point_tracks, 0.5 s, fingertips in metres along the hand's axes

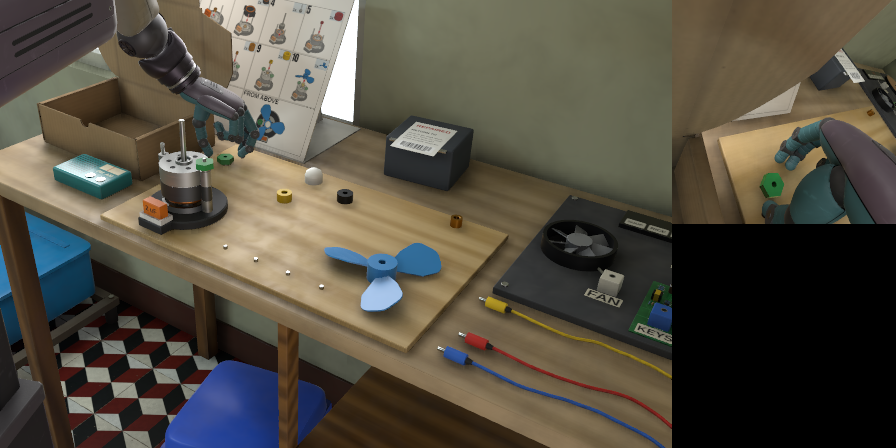R -189 -129 1266, -2 86 51, 99 -5 11, 41, tips 15 19 124, 24 75 125, 7 75 125, -10 41 66, -22 39 59. Base. Camera 583, 3 -86 -51
0: (219.9, 80.5, 1.205)
1: (206.3, 148.2, 1.263)
2: (242.2, 147.0, 1.269)
3 thumb: (0.015, 0.019, 0.124)
4 index: (0.024, 0.075, 0.125)
5 middle: (0.007, 0.075, 0.125)
6 ring: (-0.010, 0.041, 0.066)
7 little: (-0.022, 0.039, 0.059)
base: (0.000, 0.000, 0.000)

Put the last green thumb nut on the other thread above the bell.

0: (219.9, 89.1, 1.211)
1: (211.3, 155.7, 1.271)
2: (238.2, 154.6, 1.276)
3 thumb: (0.015, 0.026, 0.124)
4 index: (0.024, 0.065, 0.125)
5 middle: (0.007, 0.065, 0.125)
7 little: (-0.021, 0.040, 0.059)
